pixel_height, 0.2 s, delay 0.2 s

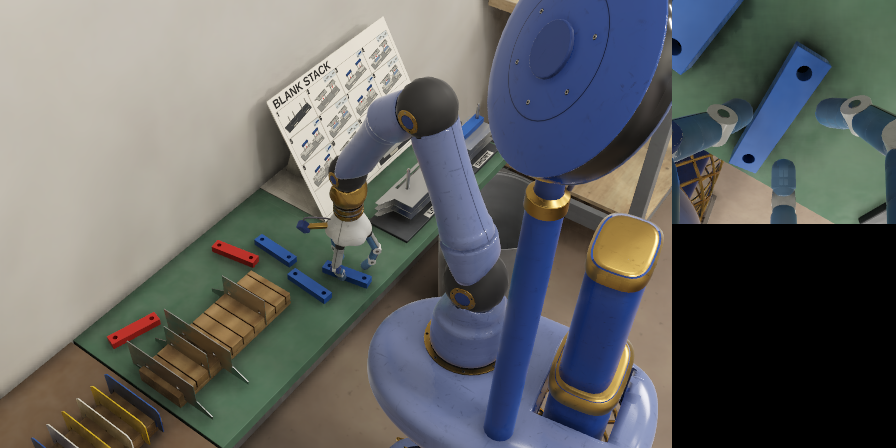R 14 1349 1263, 1 100 0, 45 0 89, 48, tips 0 -32 147, 28 16 147, -28 16 146. Base. Camera 1379, -1 70 72, 100 1 0

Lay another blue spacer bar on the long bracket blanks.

R348268016500500500485t500508500i493496500m507497500 B500500500
